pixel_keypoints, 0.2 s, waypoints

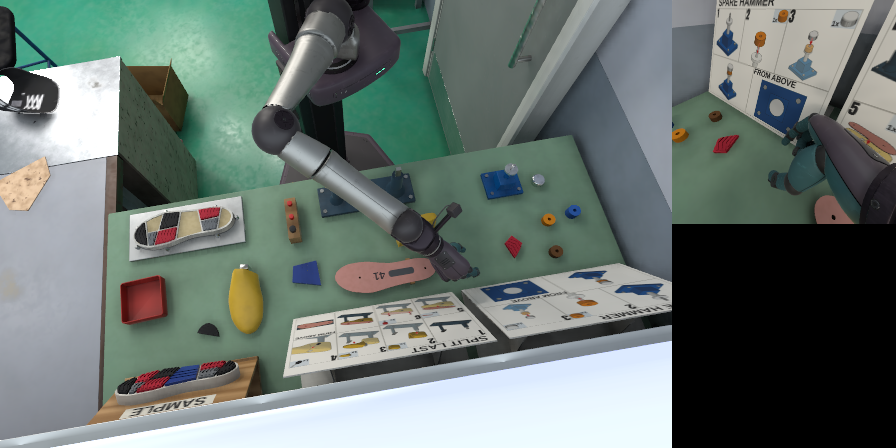R 336 91 1102, 56 2 83, 47 82 -33, 28, tips 16 17 124, 15 77 126, 6 44 74, -10 40 66, -22 39 59. Base. Camera 1999, -6 -35 -93

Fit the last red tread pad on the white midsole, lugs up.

R651547508650527513667550513t500500500i500500500m500500500r500500500l500500500 B500500500
